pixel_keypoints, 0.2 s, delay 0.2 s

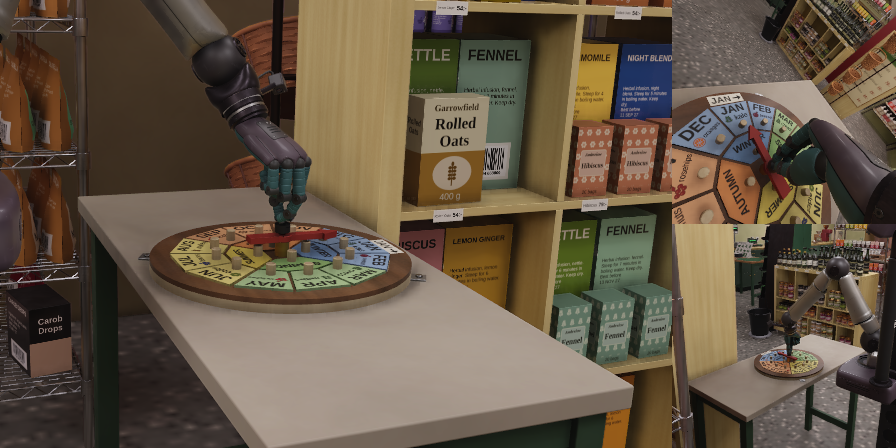R -75 -17 1401, -4 97 26, 81 18 -56, 0, tips 15 41 125, 24 51 126, 6 50 125, -10 40 66, -21 39 60. Base. Camera 437, 5 -96 -26

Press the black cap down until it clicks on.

R448372502440492503452497502t500507498i499496499m500496499r500500496l500501496
